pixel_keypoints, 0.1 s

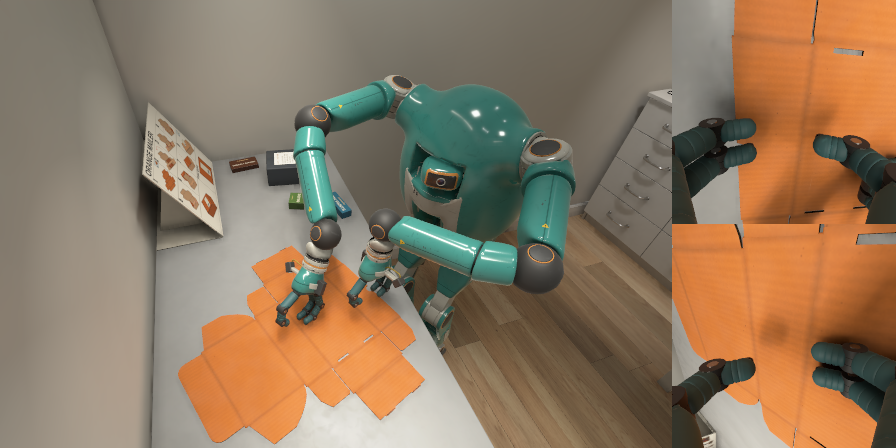R -102 240 929, -33 92 19, 58 4 81, 45, tips 0 -32 130, 12 29 131, -12 31 131. L 80 188 976, -11 79 60, -76 32 -57, 44, tips 0 32 129, 12 -30 130, -12 -30 130. Base. Camera 831, 2 -74 -68

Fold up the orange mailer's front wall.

R475585517448654511469647520t500500500i500525502m500500500 L539558500520619498540601502t500500500i500500500m500500500 B500500500
